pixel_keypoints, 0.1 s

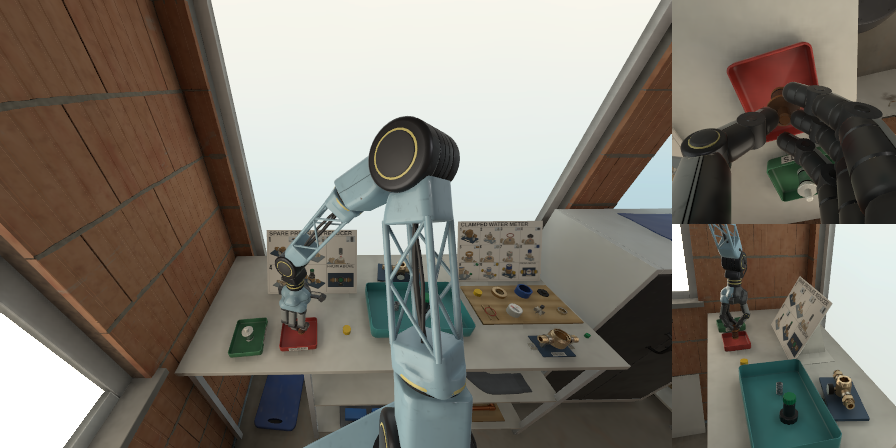R -135 354 828, -1 86 50, -25 48 -84, 11, tips 0 -18 175, 30 7 177, 0 17 178, -30 3 177. Camera 857, 0 -84 -55

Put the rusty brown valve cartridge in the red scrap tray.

R461609509465640501462646513t500503499i500501500m500495498r500500500
